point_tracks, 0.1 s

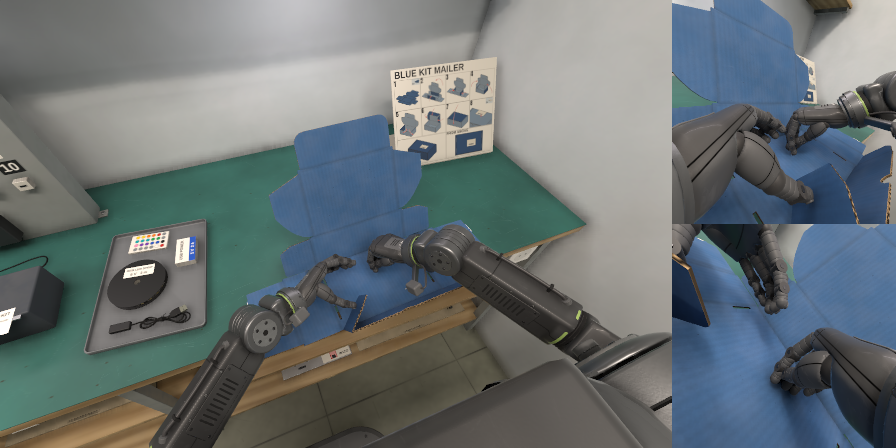R 91 98 686, -13 58 80, -76 -58 30, 0, tips 11 50 101, 19 36 101, 3 38 101, -10 39 101, -23 43 92. L 29 118 604, 88 22 41, 1 88 -48, 73, tips 13 3 104, 18 -82 105, 4 -82 105, -10 -82 102, -24 -83 89. Base. Head -20 50. Camera 1399, 0 -64 -77
0: (389.8, 237.4, 0.589)
1: (378.6, 269.0, 0.683)
2: (371.6, 263.5, 0.689)
3: (0.011, 0.050, 0.101)
4: (0.019, 0.036, 0.101)
5: (0.003, 0.038, 0.101)
6: (-0.010, 0.039, 0.101)
7: (-0.023, 0.043, 0.092)
10: (293.0, 273.0, 0.554)
11: (350.3, 305.7, 0.581)
12: (348.9, 260.6, 0.626)
13: (0.013, 0.003, 0.104)
14: (0.018, -0.082, 0.105)
15: (0.004, -0.082, 0.105)
16: (-0.010, -0.082, 0.102)
17: (-0.024, -0.083, 0.089)
base: (0.000, 0.000, 0.000)
head: (-0.348, 0.873)

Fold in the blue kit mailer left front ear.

0: (389.4, 239.6, 0.595)
1: (378.5, 271.0, 0.688)
2: (371.5, 265.6, 0.694)
3: (0.009, 0.039, 0.104)
4: (0.021, 0.041, 0.103)
5: (0.000, 0.043, 0.103)
6: (-0.011, 0.041, 0.102)
10: (293.2, 272.9, 0.555)
11: (350.4, 305.4, 0.582)
12: (349.0, 260.6, 0.627)
13: (0.012, 0.003, 0.104)
17: (-0.024, -0.082, 0.089)
